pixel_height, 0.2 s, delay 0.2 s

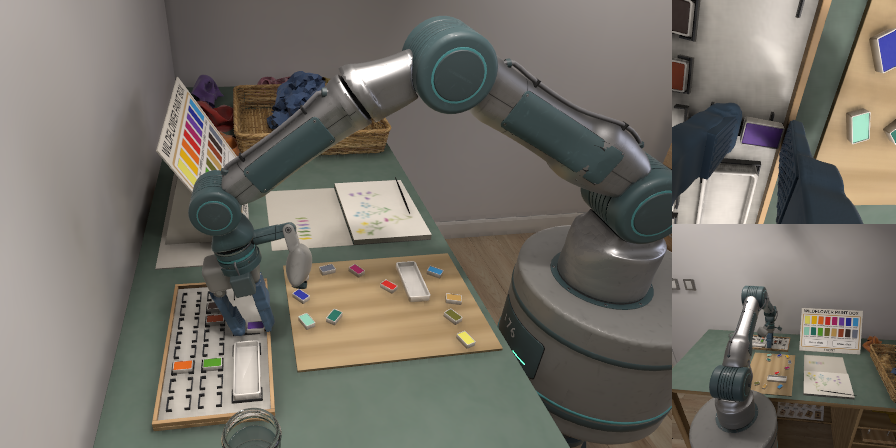R -101 637 655, 24 97 2, 96 -24 11, 34. Base. Camera 671, 2 55 84, 100 -4 0

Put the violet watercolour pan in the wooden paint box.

R264321033500501500491 B500500500
